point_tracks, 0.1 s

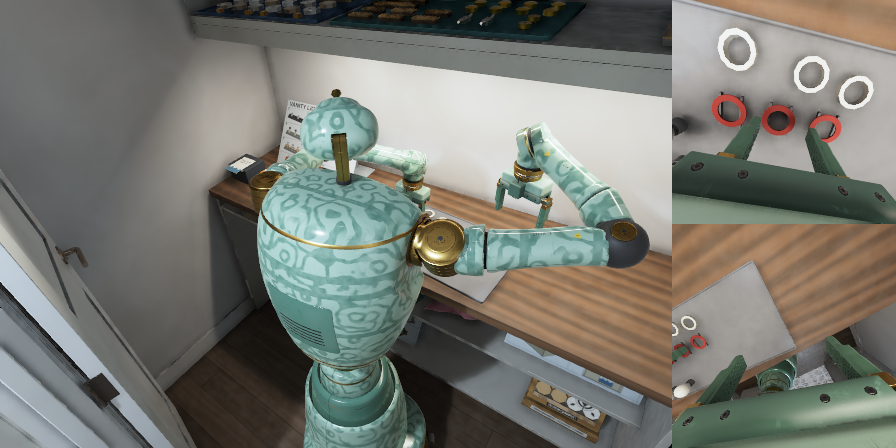R 474 -23 1042, 10 78 61, 56 47 -69, 110. L 265 -34 1405, 9 77 63, 71 39 -58, 63. Base. Camera 1772, -10 -77 -63
0: (526.6, 174.5, 0.968)
1: (496.6, 203.2, 1.086)
2: (540.1, 226.0, 0.997)
10: (411.7, 184.9, 1.329)
11: (420.7, 217.9, 1.381)
12: (401.1, 209.1, 1.429)
base: (0.000, 0.000, 0.000)

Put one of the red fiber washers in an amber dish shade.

0: (526.5, 174.5, 0.968)
1: (496.5, 203.2, 1.087)
2: (540.0, 225.9, 0.997)
10: (409.7, 187.8, 1.340)
11: (418.4, 220.4, 1.392)
12: (399.5, 211.7, 1.439)
